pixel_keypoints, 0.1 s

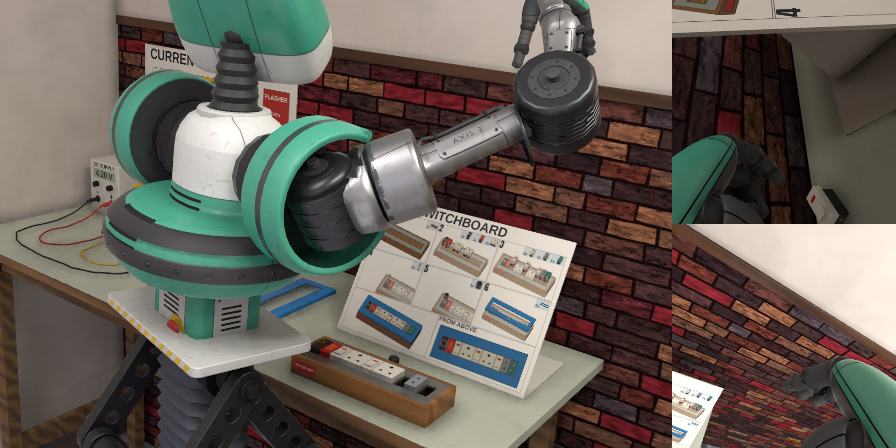R 322 -255 1297, -6 95 31, 80 -14 59, 96, tips 15 -12 123, 21 106 124, 4 106 125, -13 107 122, -28 104 102. L 49 61 1900, 4 71 70, -97 -13 19, 44, tips 15 -6 124, 15 -87 125, 6 -43 74, -10 -40 66, -21 -39 60. Base. Camera 744, 6 -95 -31

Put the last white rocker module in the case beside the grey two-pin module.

R716139500680255500728252500 L535490514521540514545543518t500500500i500500499m500500500r500500499l500500500
